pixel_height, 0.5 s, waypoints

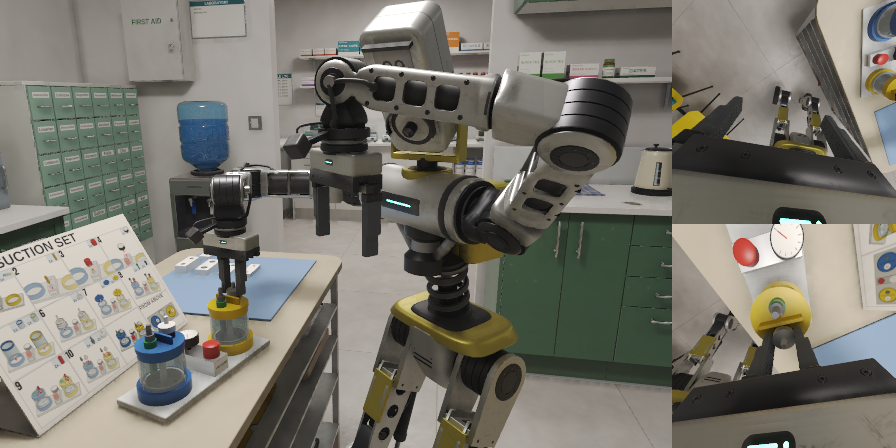R -220 382 945, -1 100 -1, -89 -1 46, 28. L 10 188 652, 0 100 0, -53 0 85, 110. Base. Camera 520, 0 25 97, 100 1 0

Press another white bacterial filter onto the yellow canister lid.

R233287139501500499514 L342236333500500500500 B500500500
